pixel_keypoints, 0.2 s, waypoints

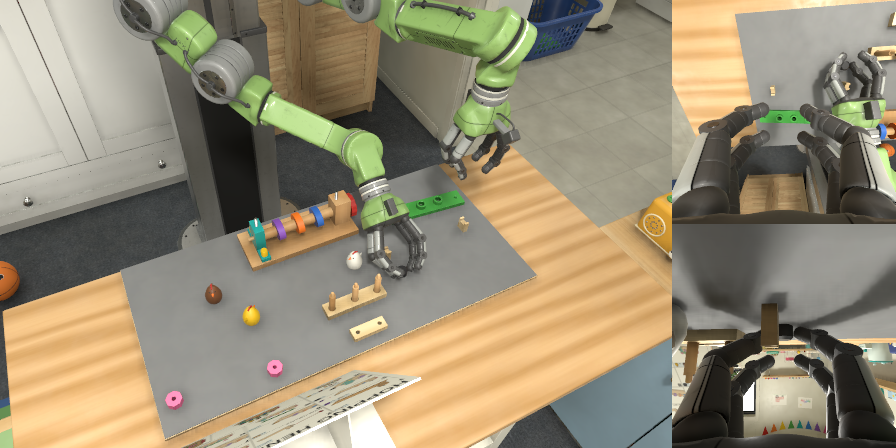R 136 86 1038, 35 93 -7, 90 -32 31, 22, tips 18 -19 146, 18 19 147, -18 20 147, -18 -20 147. L 252 -113 987, -2 66 75, -93 26 -25, 33, tips 18 25 147, 18 -25 147, -18 -25 147, -18 25 147. Base. Camera 869, 2 -66 -75

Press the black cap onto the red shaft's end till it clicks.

R545479500560567501573560498t500505500i500494500m500495500r500505500 L646331500618414499645403501t500500500i500500500m500501500r500501500 B500500500
